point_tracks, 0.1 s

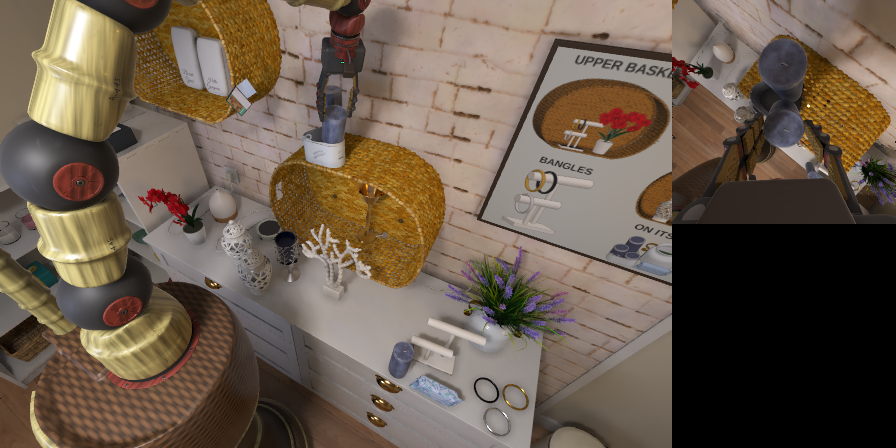R 0 -304 848, -10 53 84, 98 -9 18, 63. Base. Camera 1113, 0 -71 -70
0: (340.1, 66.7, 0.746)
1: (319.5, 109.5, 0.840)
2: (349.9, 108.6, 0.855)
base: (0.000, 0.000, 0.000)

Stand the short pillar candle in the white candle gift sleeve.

0: (335.8, 63.6, 0.759)
1: (319.3, 109.3, 0.849)
2: (347.5, 107.7, 0.860)
